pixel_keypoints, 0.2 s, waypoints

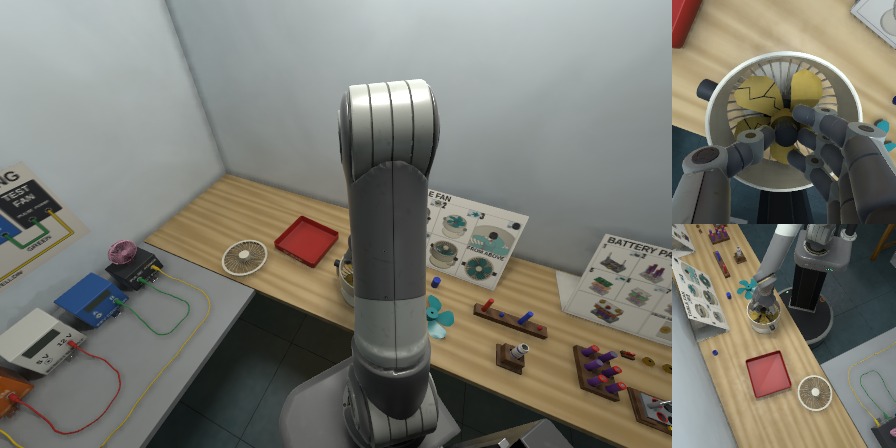R 100 142 885, 6 70 72, 100 -5 -3, 25, tips 0 -22 175, 30 18 176, 0 26 179, -30 15 176. Base. Head -27 46. Camera 890, 0 -70 -72

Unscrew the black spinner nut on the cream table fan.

R530528498525564494532559506t500508497i500500500m500490498r500500500 B500500500
